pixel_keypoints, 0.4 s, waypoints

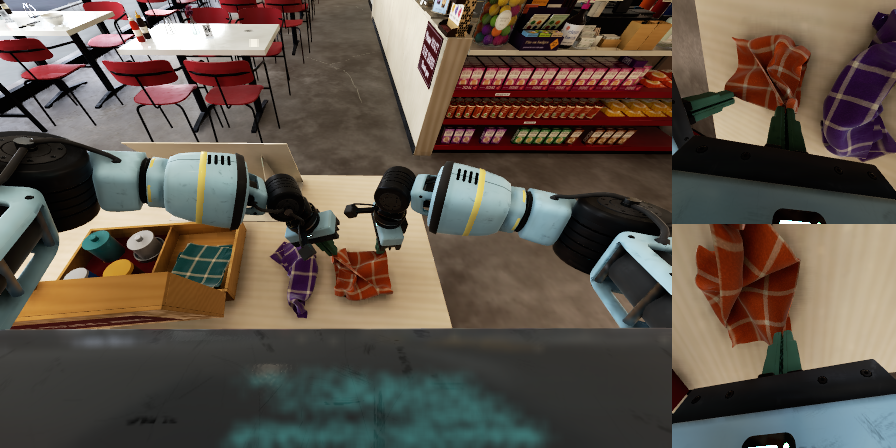R 116 63 644, 0 62 78, -9 -78 62, 2. L -11 65 614, 42 56 72, -91 21 37, 2. Base. Head 0 52. Camera 623, 0 -62 -78

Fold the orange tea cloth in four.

R566482426556534440554527434 L466490449487533460497531452 B500500500 E499500
